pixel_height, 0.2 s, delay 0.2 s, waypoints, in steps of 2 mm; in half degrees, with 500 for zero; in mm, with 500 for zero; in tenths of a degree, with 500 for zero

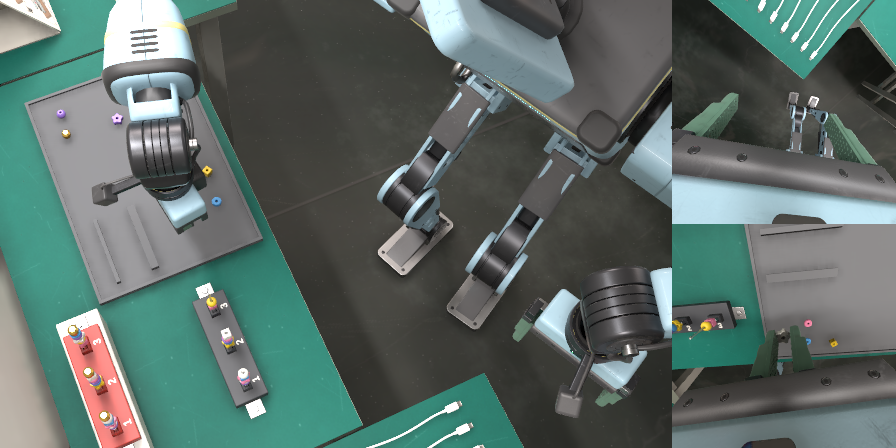R -172 1195 515, 0 100 0, -54 0 84, 17. L 314 1044 268, 0 100 0, -77 0 64, 110. Base. Camera 2099, 4 92 39, 100 -4 0

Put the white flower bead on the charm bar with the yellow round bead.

R197267459500509500497 L563362528500500500500 B500500500
